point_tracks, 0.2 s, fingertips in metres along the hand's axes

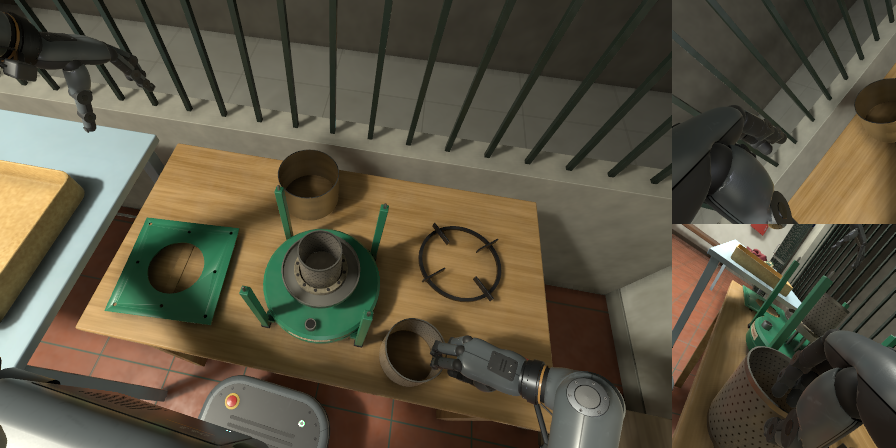R 206 266 648, -33 33 88, -80 -59 -8, 21, tips 17 29 123, 25 66 125, 6 67 124, -13 40 66. L -368 -205 586, -1 49 87, -51 75 -43, 96, tips 17 13 122, 29 -106 123, 6 -107 125, -18 -107 121. Base. Camera 1520, 1 -49 -87
0: (492.8, 368.1, 0.542)
1: (454.0, 371.9, 0.650)
2: (437.0, 359.8, 0.647)
3 thumb: (0.017, 0.029, 0.123)
4 index: (0.025, 0.066, 0.125)
5 middle: (0.006, 0.067, 0.124)
6 ring: (-0.013, 0.040, 0.066)
10: (69.6, 31.9, 0.482)
11: (88.3, 122.6, 0.562)
12: (141.8, 81.2, 0.611)
13 thumb: (0.017, 0.013, 0.122)
14 index: (0.029, -0.106, 0.123)
15 middle: (0.006, -0.107, 0.125)
16 ring: (-0.018, -0.107, 0.121)
base: (0.000, 0.000, 0.000)

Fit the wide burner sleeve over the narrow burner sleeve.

0: (490.2, 368.9, 0.551)
1: (451.8, 372.1, 0.659)
2: (436.2, 361.0, 0.656)
3 thumb: (0.017, 0.028, 0.123)
4 index: (0.026, 0.065, 0.125)
5 middle: (0.006, 0.065, 0.124)
6 ring: (-0.013, 0.040, 0.067)
10: (69.5, 32.0, 0.482)
11: (88.2, 122.6, 0.562)
12: (141.7, 81.2, 0.611)
